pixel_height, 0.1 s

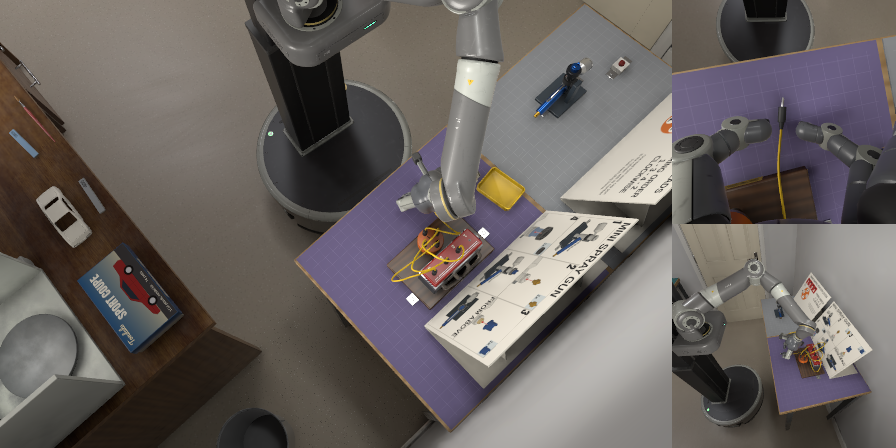R 95 1345 523, -14 90 42, 89 -8 45, 26, tips 0 -26 158, 30 125 157, 0 23 160, -30 125 157. Base. Camera 1388, -9 95 31, 100 9 0

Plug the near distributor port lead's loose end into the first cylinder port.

R423187037500500499500t500500500m500500500r500500500 B500500500
